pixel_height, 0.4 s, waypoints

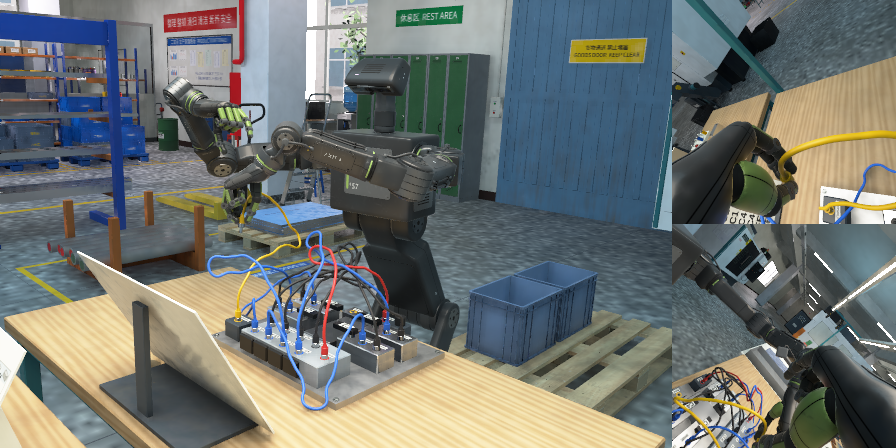R -245 154 1547, 38 84 -38, 79 -51 -34, 48, tips 14 3 124, 15 90 125, 6 43 75, -10 40 66, -21 39 59. L -208 316 1400, -3 100 0, 98 3 -20, 6, tips 15 -36 124, 23 -56 125, 6 -58 125, -10 -43 56, -22 -42 51. Base. Camera 612, 1 23 97, 100 -3 0

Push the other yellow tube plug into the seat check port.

R225142450510522506501t500500500i499500499m500500499r500500500l501500500 L268212300506494499494t500486495i498506498m500508496r500500500l501500500 B500500500
